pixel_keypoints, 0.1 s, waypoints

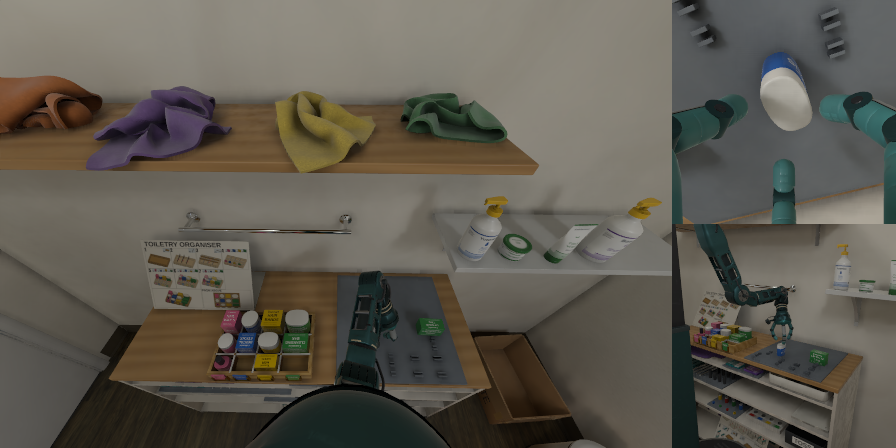R 148 359 811, -1 63 78, -63 -61 49, 60, tips 0 -38 153, 33 19 152, -34 19 153. Base. Head 8 44. Camera 924, 0 -72 -69

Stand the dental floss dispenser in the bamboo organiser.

R546633499550666497531634503t500500500i500501500m499500500 E499500
